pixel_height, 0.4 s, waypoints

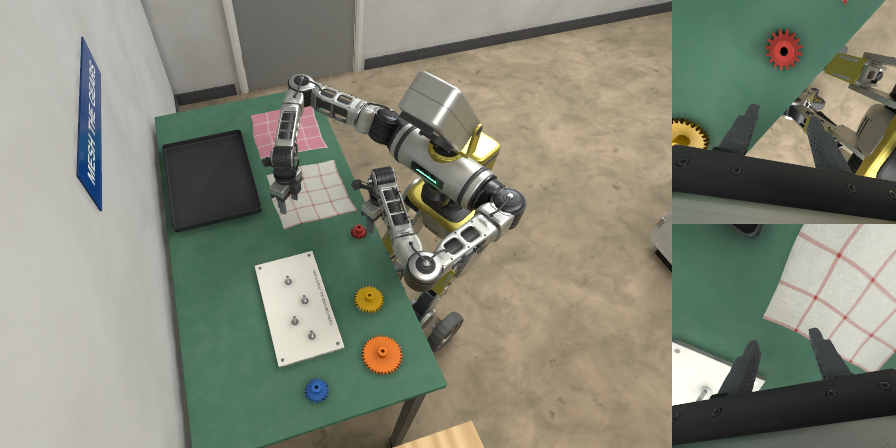R -157 1155 946, 0 100 0, 49 0 87, 56. L 126 1157 864, 0 100 0, 73 0 68, 56. Base. Camera 1259, 0 80 60, 100 0 0

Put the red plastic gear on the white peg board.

R288202104500500500500 L377223102500500500500 B523497402
